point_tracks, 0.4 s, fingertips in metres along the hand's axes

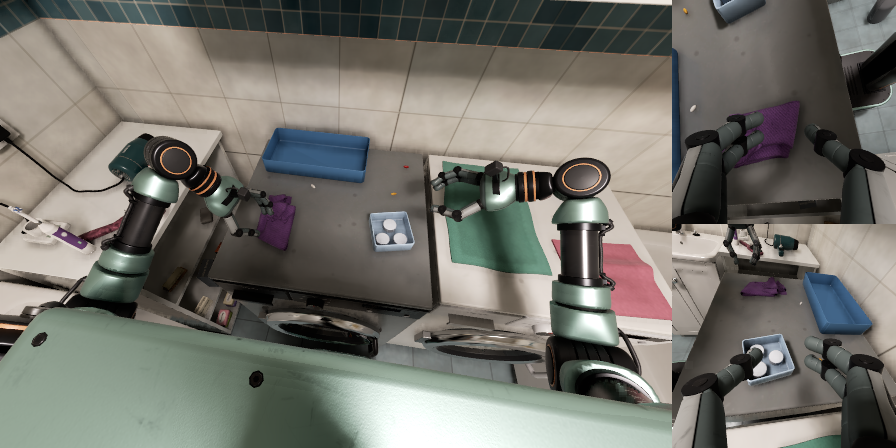R 239 -65 573, -79 4 61, 22 -91 35, 46, tips 0 -32 145, 12 30 147, -12 30 147. L -190 -8 617, 45 48 75, -34 87 -35, 44, tips 0 31 145, 12 -30 147, -12 -30 147. Base. Head 9 57. Camera 1482, 0 -54 -84
0: (498.7, 188.6, 0.501)
1: (436.1, 207.5, 0.562)
2: (438.2, 183.0, 0.585)
3 thumb: (0.000, -0.032, 0.145)
4 index: (0.012, 0.030, 0.147)
5 middle: (-0.012, 0.030, 0.147)
10: (220.9, 192.8, 0.526)
11: (253.5, 231.4, 0.605)
12: (264.9, 209.1, 0.628)
13 thumb: (0.000, 0.031, 0.145)
14 index: (0.012, -0.030, 0.147)
15 middle: (-0.012, -0.030, 0.147)
base: (0.000, 0.000, 0.000)
head: (0.149, 1.001)

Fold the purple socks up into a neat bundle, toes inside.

0: (498.8, 188.6, 0.501)
1: (436.2, 207.6, 0.562)
2: (438.3, 183.0, 0.586)
4 index: (0.012, 0.031, 0.147)
5 middle: (-0.012, 0.031, 0.147)
10: (243.5, 201.4, 0.609)
11: (266.3, 238.1, 0.680)
12: (278.8, 219.5, 0.705)
13 thumb: (0.000, 0.032, 0.146)
14 index: (0.012, -0.031, 0.147)
head: (0.147, 1.000)
